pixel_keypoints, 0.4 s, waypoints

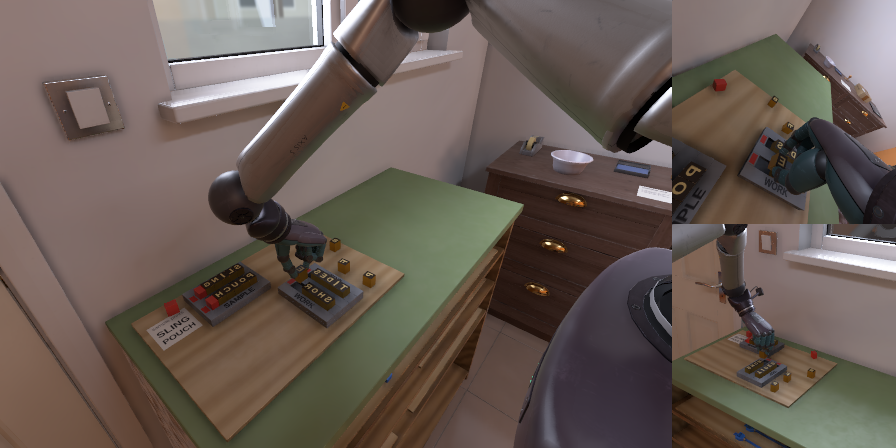R -71 87 671, 2 85 53, 67 -40 62, 8, tips 15 31 124, 16 63 125, 7 45 62, -10 42 56, -22 41 51. Base. Camera 1361, -2 -85 -52

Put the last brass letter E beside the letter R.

R458487502460568506467561499t501515495i502485495m500500500r500500500l500500500 B500500500
